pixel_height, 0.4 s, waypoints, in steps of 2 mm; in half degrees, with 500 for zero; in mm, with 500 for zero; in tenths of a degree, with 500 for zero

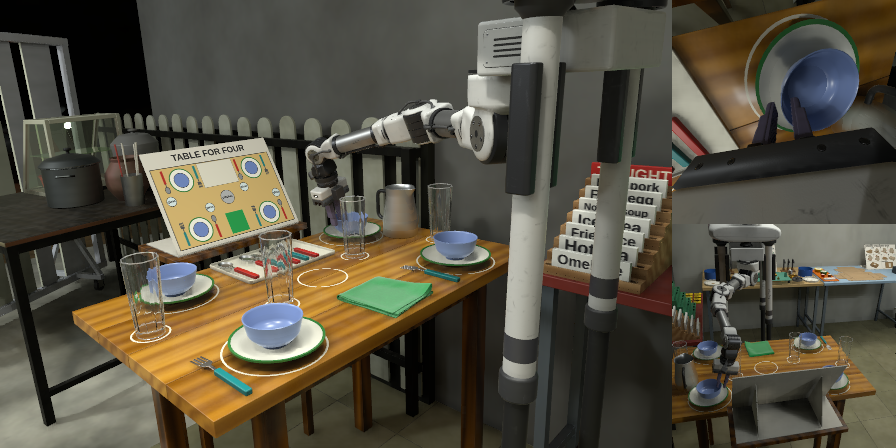R -17 411 1540, 18 97 18, 69 -26 68, 20. Base. Camera 1216, -1 27 96, 100 5 0

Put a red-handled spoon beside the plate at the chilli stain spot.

R335214411500500500500 B500500500
